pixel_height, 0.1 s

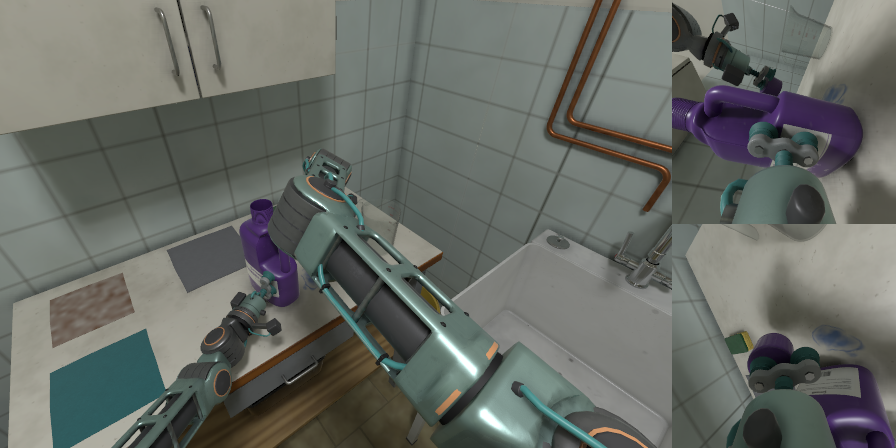R -60 558 730, -14 88 45, 45 47 -76, 0. L -162 611 564, 36 -1 93, -1 100 1, 40. Camera 712, 0 61 80, 100 0 0

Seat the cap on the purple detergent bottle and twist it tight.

R309208217493484490500 L271280101500502500460
